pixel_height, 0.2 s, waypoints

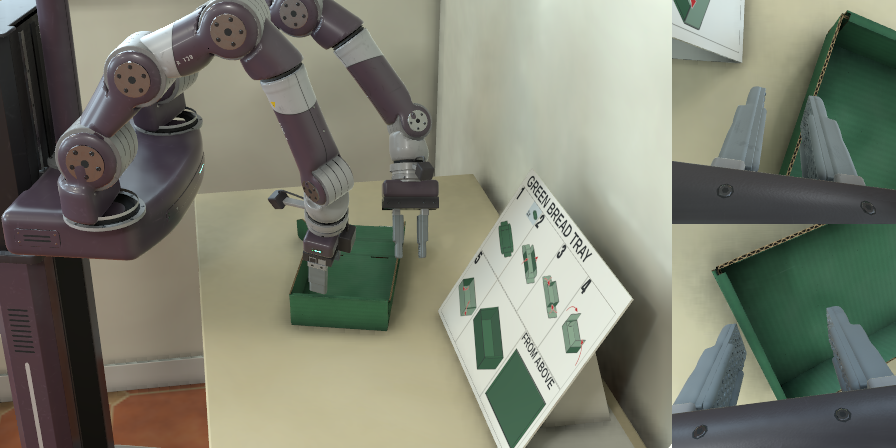R -30 878 1548, -3 92 39, 30 -36 88, 64. L 118 882 1616, -1 86 -51, -100 -3 -3, 30. Base. Camera 980, -1 46 89, 100 1 0

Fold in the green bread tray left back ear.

R328263104508516505500 L411239098498492499488 B500500500
